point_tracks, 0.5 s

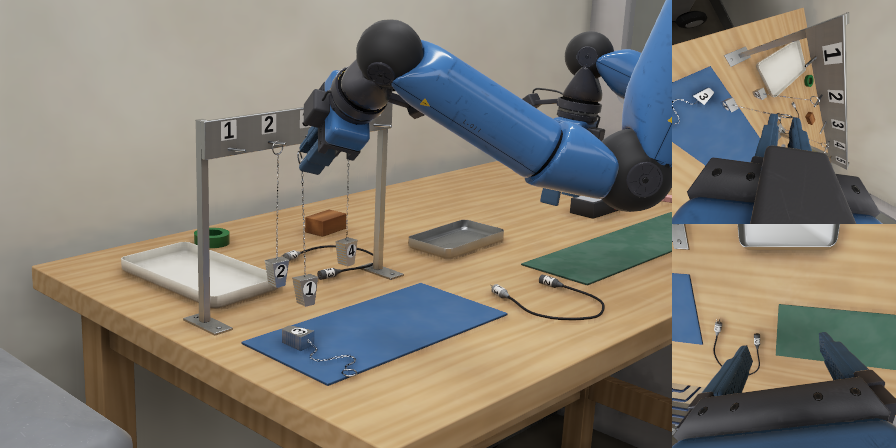R 366 -51 1638, -14 96 26, 51 -15 84, 94. L -30 -89 1312, -41 47 79, -1 -86 51, 19. Camera 542, 2 -96 -29
0: (575.2, 119.2, 1.607)
1: (548.5, 196.2, 1.590)
2: (571.4, 187.5, 1.686)
10: (350.3, 103.4, 1.218)
11: (311.7, 142.6, 1.322)
12: (311.6, 167.3, 1.302)

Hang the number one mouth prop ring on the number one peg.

0: (575.5, 119.1, 1.607)
1: (548.8, 196.1, 1.590)
2: (571.7, 187.4, 1.686)
10: (313.1, 109.2, 1.206)
11: (282.5, 150.9, 1.311)
12: (267.5, 163.0, 1.292)
